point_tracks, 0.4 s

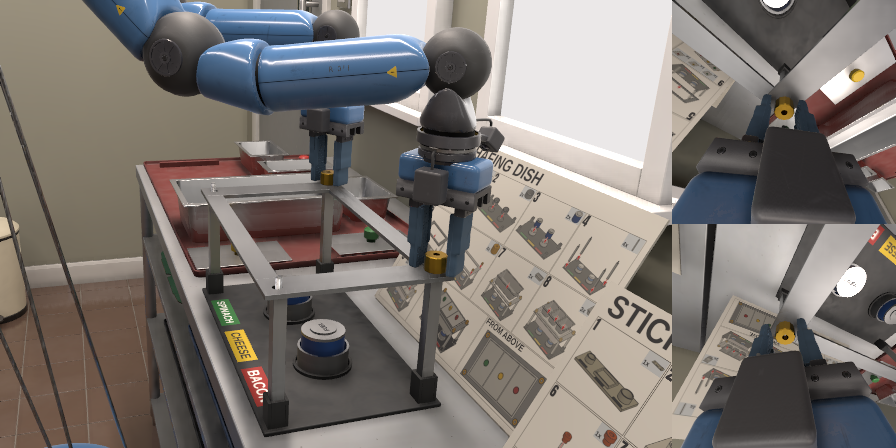R 117 41 820, -4 94 32, -84 -21 51, 36. L -11 -80 1158, -4 95 32, -79 -23 56, 36. Base. Camera 490, 4 -95 -32
0: (445.4, 157.7, 0.781)
1: (458.0, 264.1, 0.805)
2: (414.0, 252.5, 0.834)
10: (331.5, 101.0, 1.119)
11: (315.1, 170.9, 1.174)
12: (342.0, 177.3, 1.142)
base: (0.000, 0.000, 0.000)

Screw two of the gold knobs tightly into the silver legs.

0: (445.4, 157.4, 0.781)
1: (457.6, 256.5, 0.827)
2: (412.8, 259.3, 0.812)
10: (331.1, 101.0, 1.119)
11: (311.3, 174.2, 1.152)
12: (344.7, 173.9, 1.163)
